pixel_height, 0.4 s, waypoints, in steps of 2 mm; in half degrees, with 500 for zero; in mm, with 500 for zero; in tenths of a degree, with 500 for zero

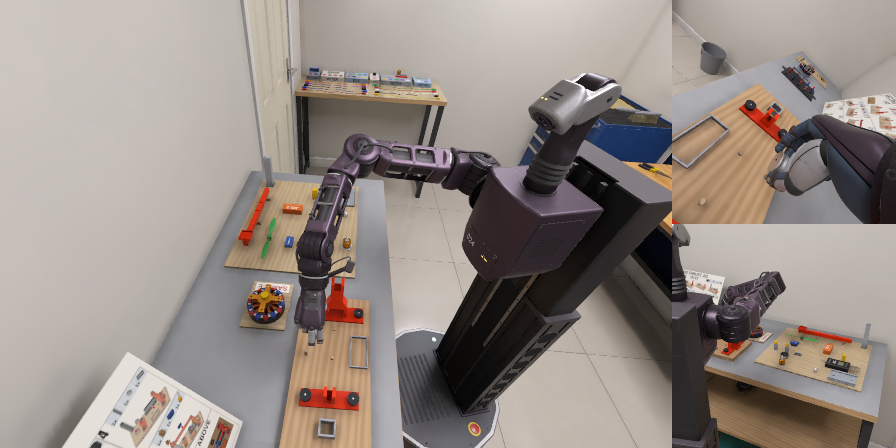R -15 654 365, 1 100 0, -6 0 -100, 24, tips 13 20 104, 20 57 105, 5 58 105, -8 36 47, -18 35 42. Base. Camera 1614, 3 66 75, 100 -4 0

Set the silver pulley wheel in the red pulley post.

R326374480499499501486t501509498i499495498m500496499r500499501l500500500 B500499500
